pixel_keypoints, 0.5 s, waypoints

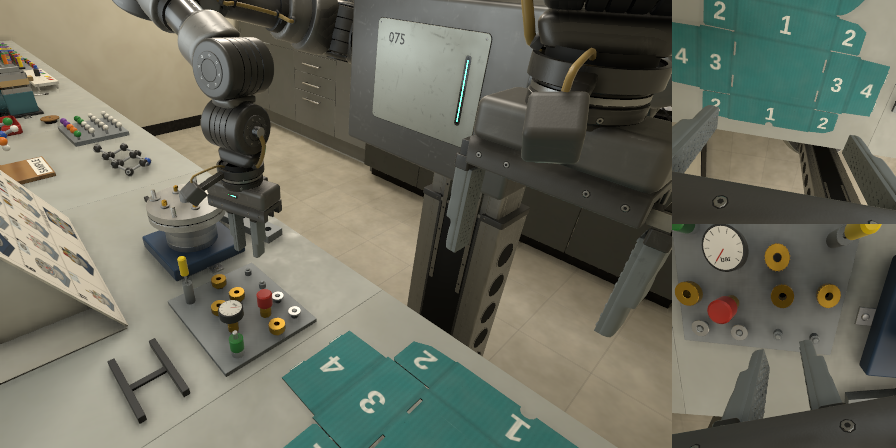R -146 36 708, -2 84 54, -88 -27 39, 28. L 142 34 314, -2 85 53, -65 -42 63, 110. Base. Camera 517, 3 -84 -53

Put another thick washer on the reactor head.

R436491503451589501429575502 L742330501 B500500500
